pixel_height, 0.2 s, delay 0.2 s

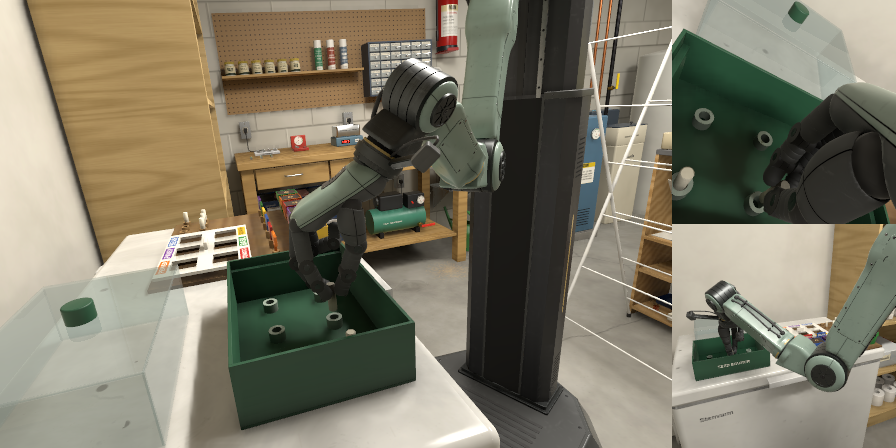R -24 229 454, 0 100 0, -100 0 3, 2, tips 19 45 149, 30 65 150, 8 67 150, -14 49 73. Base. Camera 297, -2 30 95, 100 8 0

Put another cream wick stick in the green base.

R332295050500500500498t499504499i500500500m500496498r500500500 B500500500
